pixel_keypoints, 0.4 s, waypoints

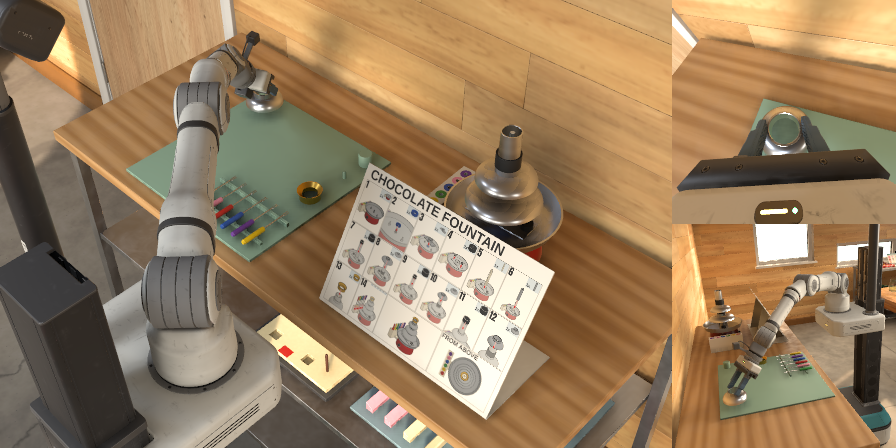R -179 -333 2275, 30 11 95, 91 26 -32, 49. Base. Camera 1384, -3 -73 -68

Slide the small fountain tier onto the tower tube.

R437263441454278442474291438
